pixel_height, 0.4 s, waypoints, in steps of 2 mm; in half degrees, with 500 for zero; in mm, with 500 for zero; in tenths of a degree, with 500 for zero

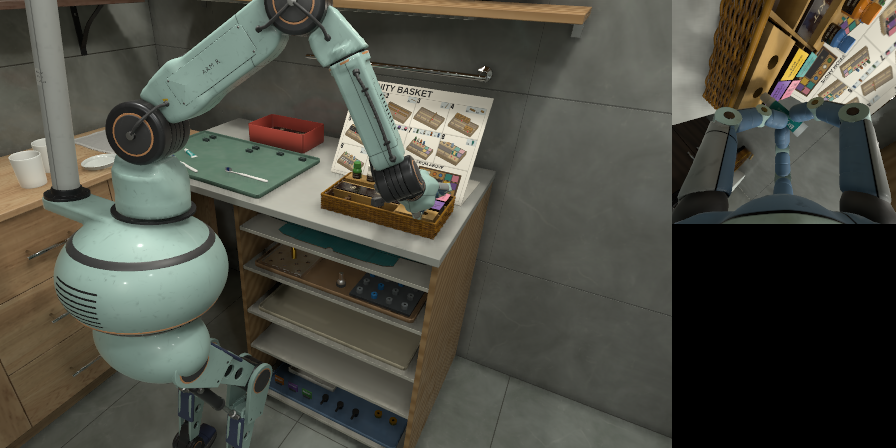R 228 468 960, 41 51 76, 24 -86 45, 9, tips 0 -5 131, 16 6 132, -15 6 133. Base. Camera 1390, 1 50 87, 100 -2 0

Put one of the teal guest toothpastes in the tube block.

R426197460500500500491t500499500i494499497m506499497
